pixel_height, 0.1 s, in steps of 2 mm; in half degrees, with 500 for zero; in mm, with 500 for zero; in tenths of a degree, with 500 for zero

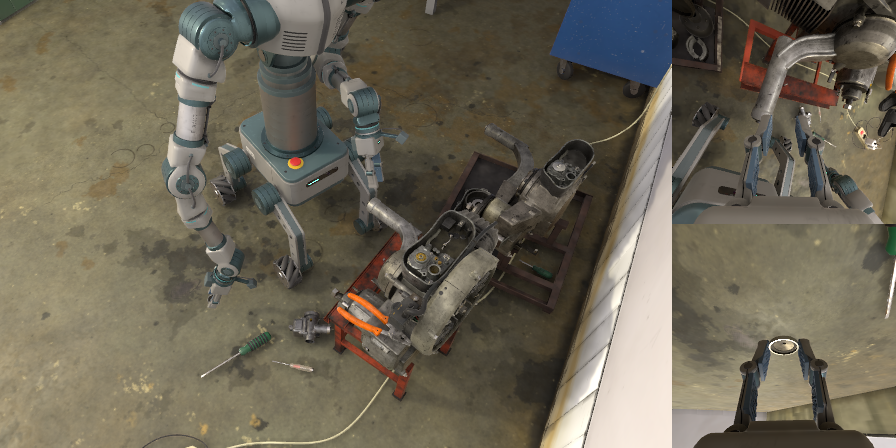R -382 1458 757, -40 91 -5, 11 0 -99, 36. L 112 1090 929, 18 88 -43, -42 -33 -85, 30. Base. Camera 1575, 0 81 58, 100 0 0

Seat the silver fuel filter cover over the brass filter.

R213293072503499496494 L375178243 B500500500
